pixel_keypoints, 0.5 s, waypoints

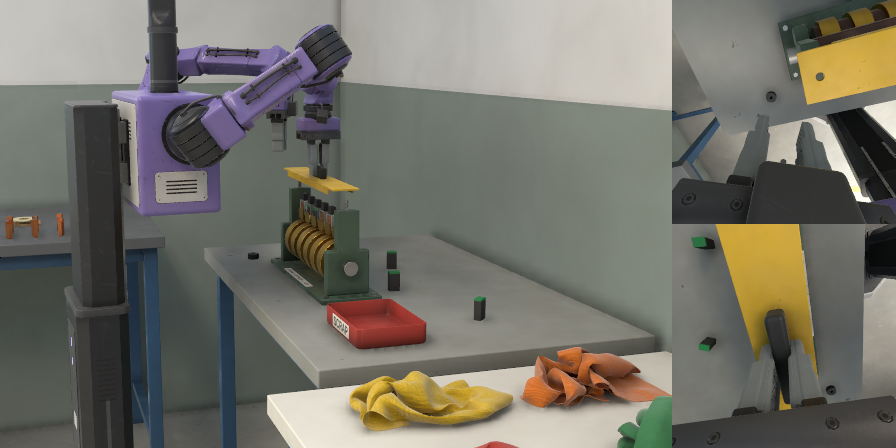R -41 -127 2271, 0 98 17, -95 5 -30, 15. L -145 -200 2480, 0 98 18, -13 17 -98, 30. Base. Camera 1356, 0 -98 -17

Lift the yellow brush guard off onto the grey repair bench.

R450364492456441491447442493 L442313500
